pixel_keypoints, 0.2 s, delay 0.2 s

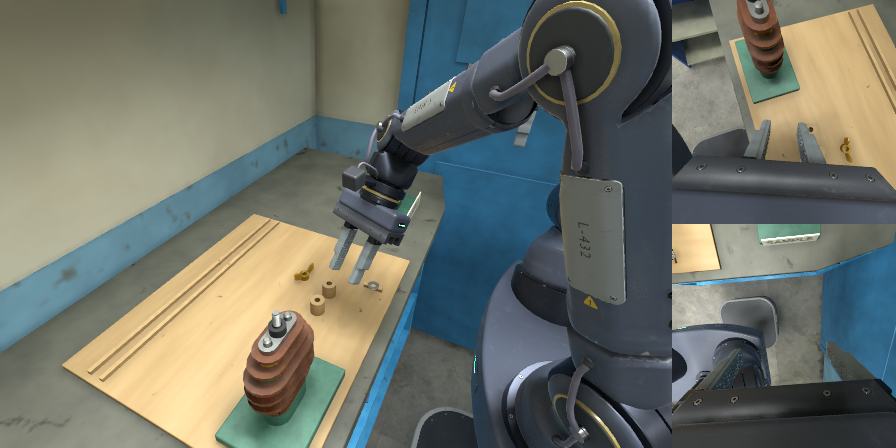R 389 -195 741, -2 83 56, 42 -50 75, 110. L 17 74 570, -39 90 20, -66 -43 61, 35. Base. Camera 534, 2 -83 -56

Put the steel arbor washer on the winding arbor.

R702270500 L562480631522550641538575640 B500500500
